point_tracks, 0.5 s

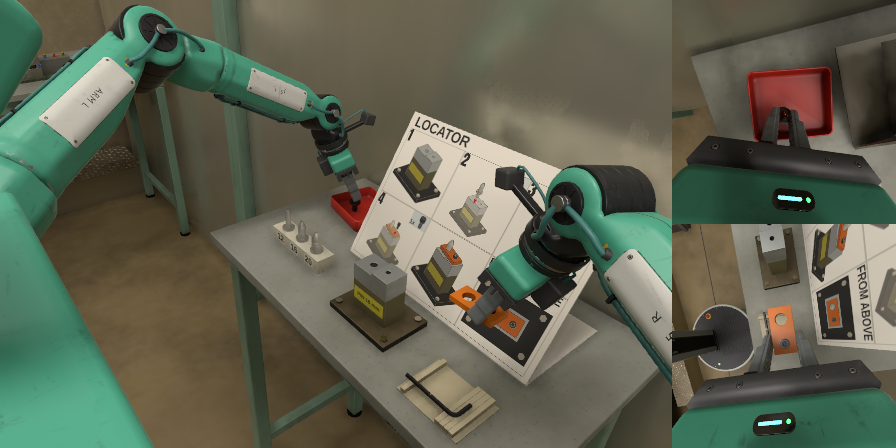R 193 103 635, -26 59 76, 80 -31 52, 34. L 42 -70 1129, 36 74 56, 21 52 -83, 15. Base. Camera 1442, 0 -85 -53
0: (543.8, 253.0, 0.543)
1: (474.7, 313.8, 0.621)
2: (502.1, 296.9, 0.649)
10: (334.3, 147.5, 1.062)
11: (355.7, 195.6, 1.115)
12: (351.9, 188.3, 1.144)
base: (0.000, 0.000, 0.000)

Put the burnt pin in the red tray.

0: (543.8, 252.4, 0.543)
1: (483.6, 307.8, 0.630)
2: (493.8, 301.6, 0.640)
10: (334.3, 148.1, 1.062)
11: (356.9, 198.4, 1.106)
12: (350.8, 186.7, 1.152)
